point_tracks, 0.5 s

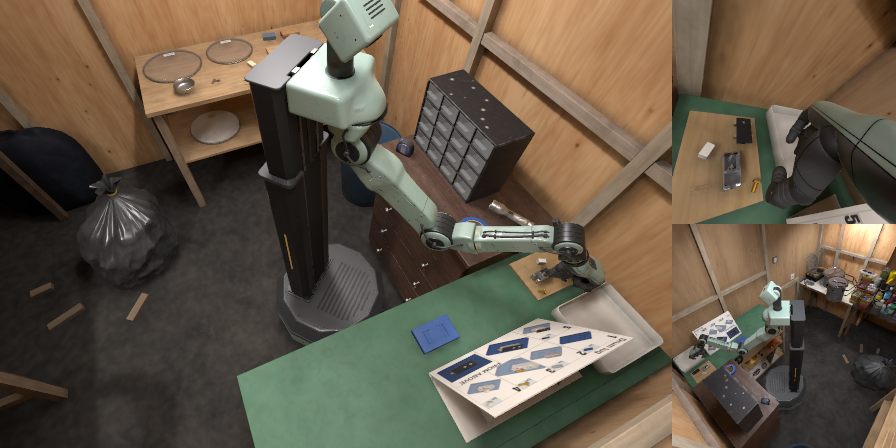R 733 176 1085, -1 57 82, 98 18 -12, 28, tips 22 23 129, 22 89 131, 8 52 90, -13 48 80. Base. Camera 1103, 1 -56 -83
0: (590.4, 260.7, 0.986)
1: (558.8, 277.2, 1.088)
2: (574.9, 280.3, 1.082)
3: (0.022, 0.023, 0.129)
4: (0.022, 0.089, 0.131)
5: (0.008, 0.052, 0.090)
6: (-0.013, 0.048, 0.080)
base: (0.000, 0.000, 0.000)

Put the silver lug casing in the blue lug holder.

0: (584.5, 259.9, 0.999)
1: (553.9, 275.1, 1.103)
2: (569.8, 280.4, 1.093)
5: (0.009, 0.052, 0.089)
6: (-0.013, 0.049, 0.080)
